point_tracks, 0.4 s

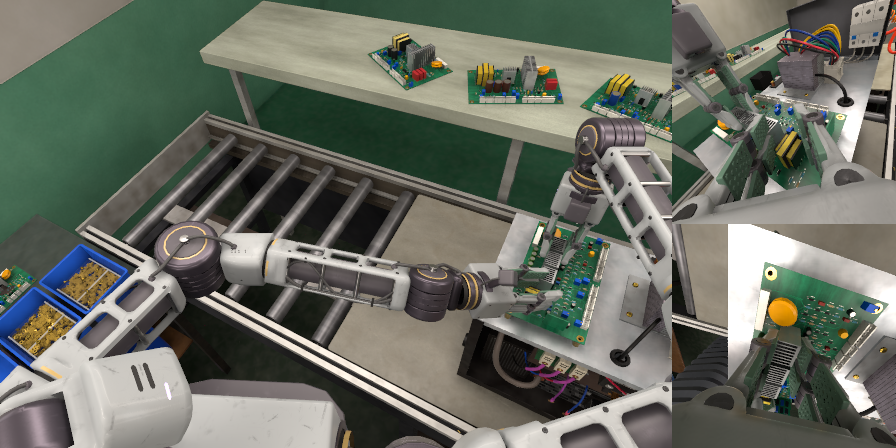R 434 44 833, -3 78 63, 86 34 -39, 25. L 369 118 774, 95 3 32, 19 75 -63, 35. Camera 1932, -12 -61 -78
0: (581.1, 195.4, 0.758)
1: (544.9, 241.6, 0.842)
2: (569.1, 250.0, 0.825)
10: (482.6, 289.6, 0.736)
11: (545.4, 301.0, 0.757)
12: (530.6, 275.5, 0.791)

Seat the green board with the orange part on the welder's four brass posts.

0: (581.7, 194.8, 0.759)
1: (551.8, 243.6, 0.837)
2: (563.2, 247.5, 0.829)
10: (482.0, 290.6, 0.738)
11: (539.5, 293.8, 0.771)
12: (534.0, 284.5, 0.784)
